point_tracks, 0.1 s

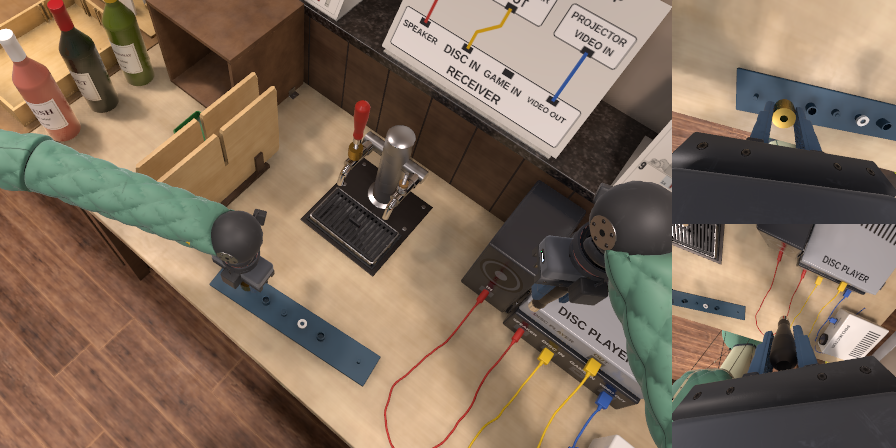R 299 94 738, -6 46 89, 99 12 1, 26. L -179 116 1074, -6 45 89, 84 50 -20, 28. Base. Camera 1073, 6 -45 -89
0: (593.6, 256.3, 0.631)
1: (534.3, 288.9, 0.738)
2: (567.6, 292.9, 0.738)
10: (240.5, 257.0, 0.968)
11: (255.8, 287.0, 1.069)
12: (236.6, 274.4, 1.079)
base: (0.000, 0.000, 0.000)

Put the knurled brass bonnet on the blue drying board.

0: (593.8, 256.2, 0.631)
1: (543.8, 290.0, 0.738)
2: (558.4, 291.8, 0.738)
10: (242.6, 261.9, 0.985)
11: (251.9, 287.4, 1.090)
12: (243.8, 282.1, 1.094)
